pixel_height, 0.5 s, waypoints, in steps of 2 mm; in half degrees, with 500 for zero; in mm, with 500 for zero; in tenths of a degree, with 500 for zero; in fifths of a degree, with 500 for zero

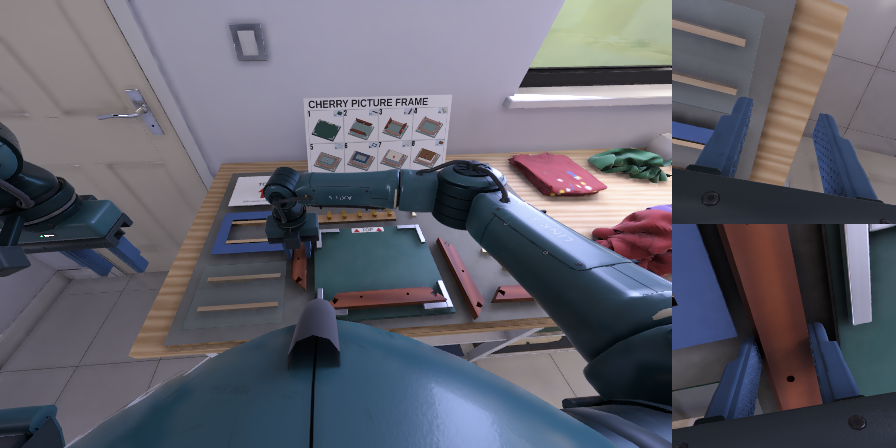R -94 470 327, 1 100 0, 100 -1 7, 35. L -352 317 196, 0 100 0, -99 0 -10, 46. Base. Head -4 48. Camera 1321, 0 74 67, 100 0 0

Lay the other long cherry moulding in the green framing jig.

R318234452499456499465 L120265502 B500500500
